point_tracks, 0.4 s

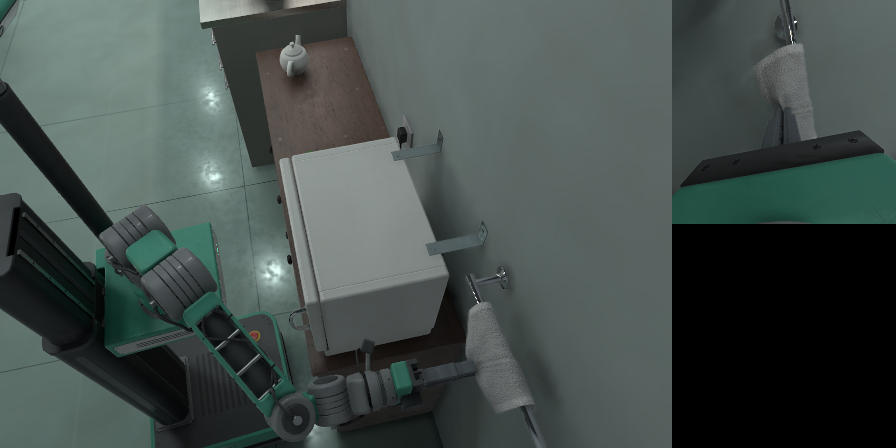R 244 268 878, 98 -19 7, -5 -57 -82, 3. Camera 2020, -5 -57 -82
0: (404.0, 382.0, 0.869)
1: (465.7, 369.9, 0.887)
2: (468.0, 365.9, 0.868)

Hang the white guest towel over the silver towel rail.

0: (404.1, 382.3, 0.870)
1: (465.8, 370.1, 0.888)
2: (467.9, 366.3, 0.870)
